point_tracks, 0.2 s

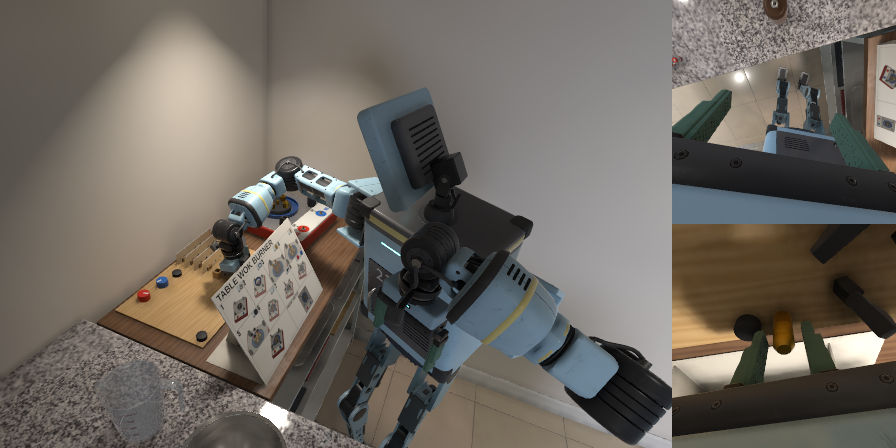R -320 205 1283, 9 87 48, 29 -49 82, 38. L 122 213 689, -10 83 54, -65 -47 60, 110. Base. Camera 1825, 10 -84 -54
0: (233.0, 253.9, 1.225)
1: (236.6, 288.6, 1.259)
2: (245.0, 278.0, 1.307)
10: (416.2, 291.6, 0.624)
11: (376.4, 317.9, 0.728)
12: (430.3, 364.8, 0.650)
base: (0.000, 0.000, 0.000)

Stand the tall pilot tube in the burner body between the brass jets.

0: (233.2, 253.8, 1.225)
1: (238.8, 285.9, 1.271)
2: (243.3, 280.3, 1.296)
10: (416.1, 291.7, 0.624)
11: (376.4, 318.0, 0.728)
12: (430.2, 364.9, 0.650)
